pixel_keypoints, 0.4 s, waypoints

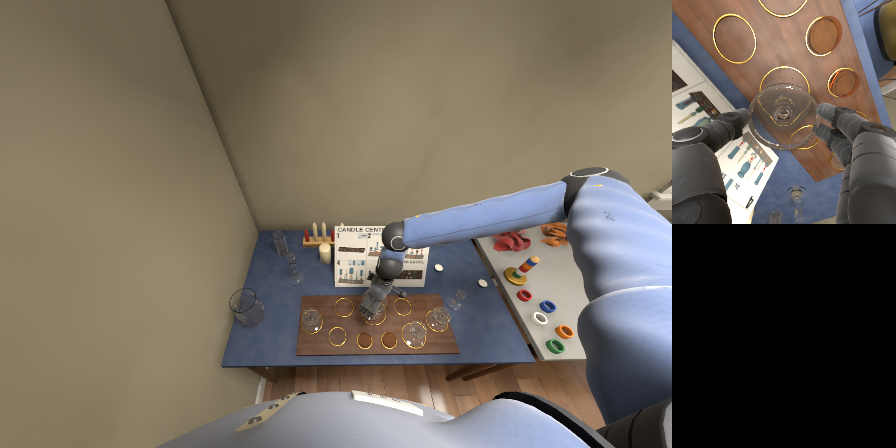R 155 298 881, -4 66 75, -59 59 -55, 86, tips 0 -56 176, 15 52 178, -15 53 178. Base. Camera 985, 0 -68 -74

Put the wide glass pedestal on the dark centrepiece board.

R544592502544599497532625507t500528496i500478497m500477497 B500500500
